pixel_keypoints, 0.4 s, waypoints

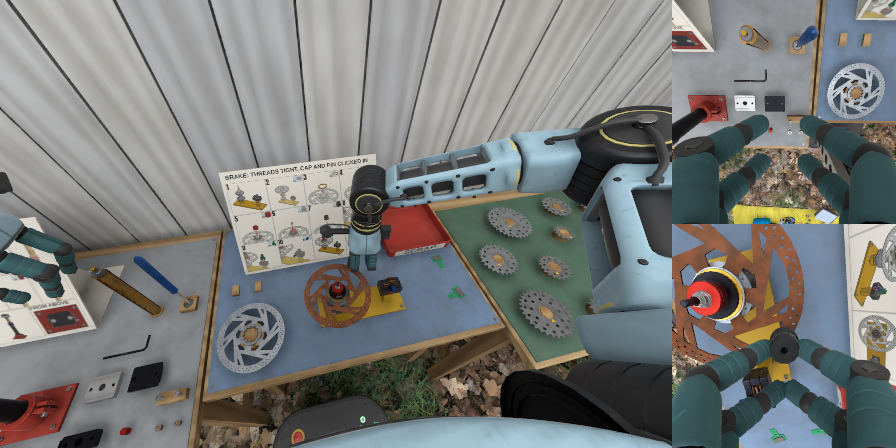R 59 88 573, 0 66 75, -1 -75 66, 15, tips 18 -15 131, 19 16 131, -19 7 127, -19 -5 127. L -410 79 331, 0 66 75, 98 -16 14, 24, tips 19 20 131, 19 -20 131, -19 -20 131, -19 20 131. Base. Camera 1401, 0 -66 -76

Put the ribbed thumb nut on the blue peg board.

R542507601533554601539548572t500516493i500477489m500489494r500512494 L118499500227578501188588499t500499500i500500500m500500500r500500500 B500500500
